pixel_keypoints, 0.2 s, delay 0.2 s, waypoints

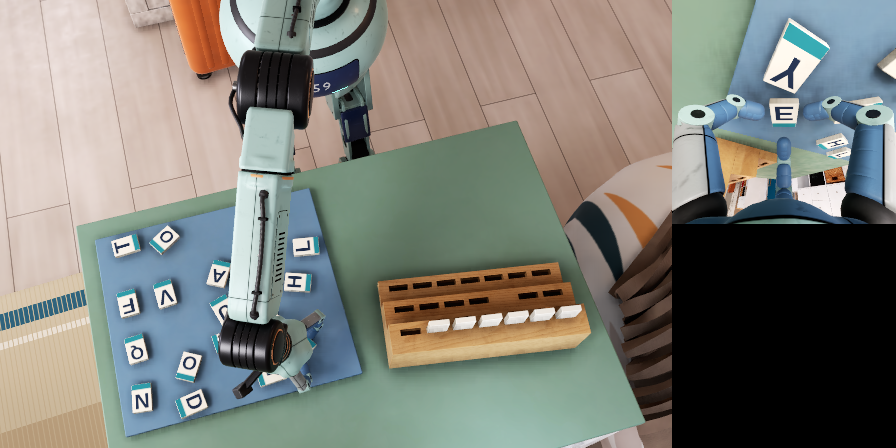R -62 209 1295, 21 18 96, -31 -92 24, 47, tips 0 -32 133, 27 16 133, -27 16 133. Base. Camera 1291, 0 -41 -91

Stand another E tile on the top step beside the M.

R443682506468712506458659505t500500500i500500500m501499500 B500500500
